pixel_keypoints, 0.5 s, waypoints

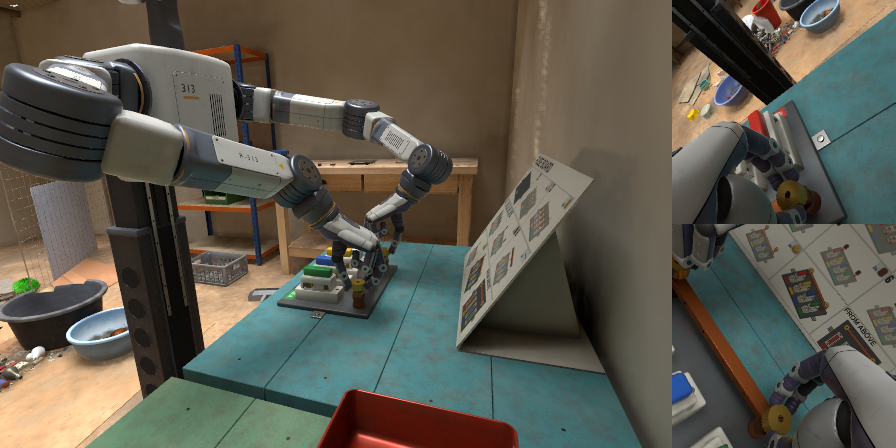R 40 107 684, 4 97 26, 100 -6 7, 20, tips 14 29 124, 24 63 125, 6 64 125, -10 43 56, -22 42 51. L 114 57 864, 5 97 24, 95 2 -31, 20, tips 16 -29 124, 25 -64 125, 6 -64 125, -10 -43 56, -22 -42 51. Base. Camera 1138, -5 -97 -25

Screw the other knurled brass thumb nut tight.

R519491501516581516526586484t505517495i498491497m500492497r500500500l500500500 L546460498550536494544533503t498482494i498509497m500508497r500500500l500500500 B500500500
